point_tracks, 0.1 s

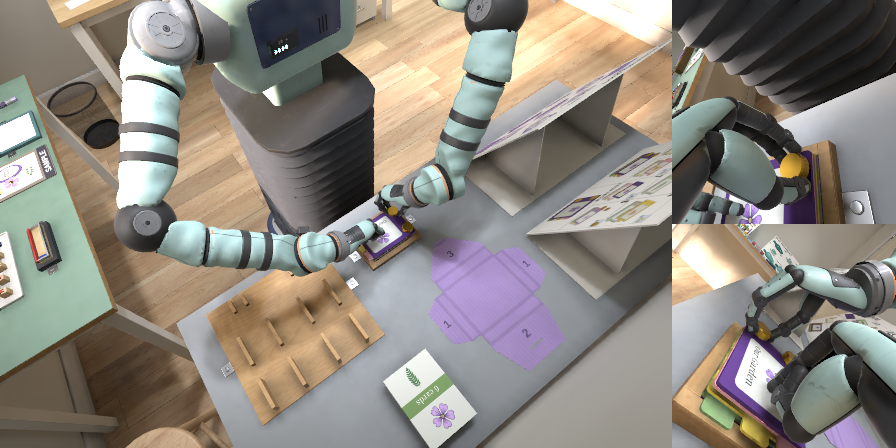R 87 33 883, 45 25 86, 74 -64 -20, 0, tips 18 37 68, 14 43 105, 5 37 63. L 136 -34 910, 9 50 86, 90 33 -28, 19, tips 11 -22 104, 20 -53 105, 6 -54 106. Base. Camera 819, -9 -50 -86
0: (351.2, 224.3, 0.780)
1: (369.3, 239.8, 0.885)
2: (375.9, 234.4, 0.881)
3: (0.018, 0.037, 0.068)
4: (0.014, 0.043, 0.105)
5: (0.005, 0.037, 0.063)
10: (394.4, 178.7, 0.807)
11: (399.6, 211.5, 0.905)
12: (384.4, 206.3, 0.915)
13: (0.011, -0.022, 0.104)
14: (0.020, -0.053, 0.105)
15: (0.006, -0.054, 0.106)
base: (0.000, 0.000, 0.000)

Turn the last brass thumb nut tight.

0: (351.4, 224.5, 0.782)
1: (369.2, 240.1, 0.887)
2: (375.8, 234.7, 0.883)
3: (0.018, 0.038, 0.068)
4: (0.014, 0.045, 0.105)
5: (0.005, 0.036, 0.063)
10: (394.4, 178.7, 0.806)
11: (400.5, 210.8, 0.905)
12: (384.2, 206.2, 0.915)
13: (0.011, -0.021, 0.104)
14: (0.020, -0.055, 0.105)
